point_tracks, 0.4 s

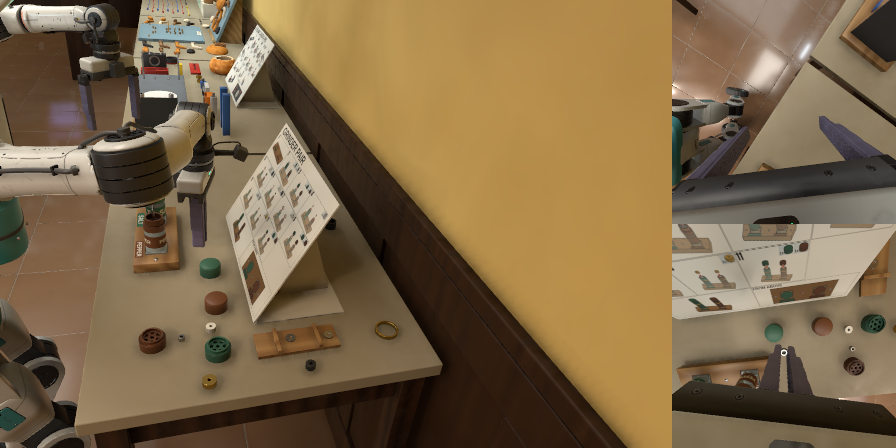R -285 30 1033, -10 85 51, 3 51 -86, 11. L -603 -286 1346, -11 85 51, 51 -39 77, 128. Base. Camera 693, 11 -85 -51
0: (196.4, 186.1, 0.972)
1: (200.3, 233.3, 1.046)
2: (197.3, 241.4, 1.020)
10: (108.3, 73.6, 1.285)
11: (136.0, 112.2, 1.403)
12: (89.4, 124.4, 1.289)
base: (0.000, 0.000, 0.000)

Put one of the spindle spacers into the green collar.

0: (171.0, 149.2, 1.033)
1: (174.8, 196.4, 1.107)
2: (173.9, 202.6, 1.083)
10: (108.3, 73.6, 1.285)
11: (136.0, 112.1, 1.403)
12: (89.4, 124.4, 1.289)
